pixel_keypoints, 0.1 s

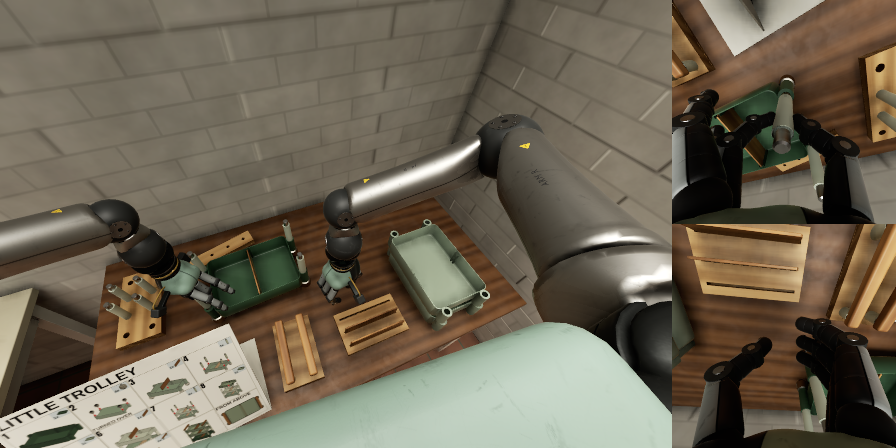R 14 176 713, -1 61 79, -86 41 -32, 27, tips 0 -23 145, 23 22 147, 0 22 147, -23 21 146. L -364 190 685, 5 62 78, -99 -5 10, 14, tips 0 16 143, 23 -79 144, 0 -15 146, -23 -81 144. Base. Camera 833, 0 -61 -79

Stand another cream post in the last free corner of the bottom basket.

R505563500510589498498599502t500500500i500499500m500499500r500501500 L340577512361607509367609511t500462475i500500500m500554450r500500500 B500500500
